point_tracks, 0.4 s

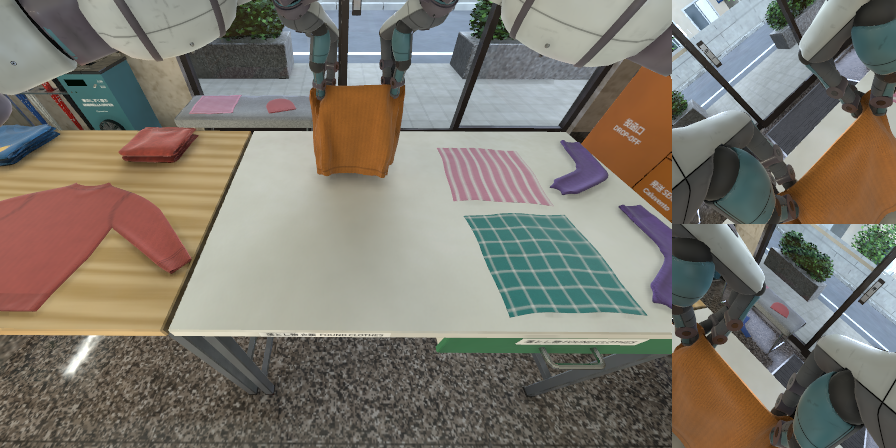R 126 -316 590, -1 66 75, -31 -71 63, 2, tips 20 41 154, 30 62 155, 7 64 154. L -30 -313 594, 0 67 74, -31 70 -64, 1, tips 22 -43 154, 34 -65 155, 6 -65 155. Base. Head 0 48. Camera 1277, 0 -67 -74
0: (400.5, 18.4, 0.501)
1: (392.4, 86.2, 0.584)
2: (388.3, 82.7, 0.597)
3: (0.020, 0.041, 0.154)
4: (0.030, 0.062, 0.155)
5: (0.007, 0.064, 0.154)
10: (319.6, 21.1, 0.505)
11: (320.1, 88.2, 0.587)
12: (323.3, 84.8, 0.600)
13: (0.022, -0.043, 0.154)
14: (0.034, -0.065, 0.155)
15: (0.006, -0.065, 0.155)
base: (0.000, 0.000, 0.000)
head: (0.003, 0.838)

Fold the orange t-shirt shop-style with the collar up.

0: (401.1, 16.4, 0.500)
1: (392.8, 84.5, 0.583)
2: (388.9, 81.2, 0.596)
3: (0.025, 0.079, 0.138)
4: (0.028, 0.039, 0.144)
5: (0.007, 0.054, 0.149)
10: (319.3, 19.3, 0.504)
11: (319.9, 86.7, 0.586)
12: (322.9, 83.5, 0.599)
13: (0.025, -0.078, 0.139)
14: (0.028, -0.043, 0.145)
15: (0.007, -0.053, 0.149)
